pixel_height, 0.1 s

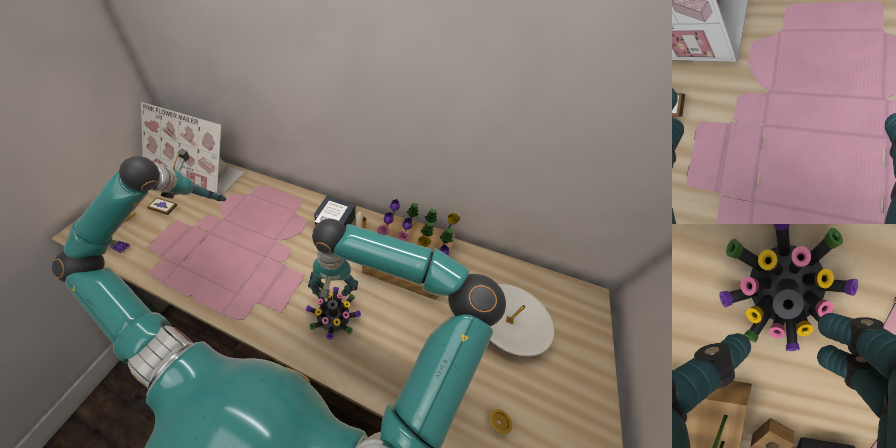R -20 735 389, 1 100 0, -99 1 16, 42, tips 0 -30 145, 12 29 146, -12 29 146. L -405 595 643, 5 77 64, 91 23 -35, 126, tips 0 75 145, 12 -74 147, -12 -74 147. Base. Camera 898, -1 76 64, 100 2 0

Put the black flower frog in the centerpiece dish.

R332292147500499500499i500499500m500499500 L197187302 B500500500
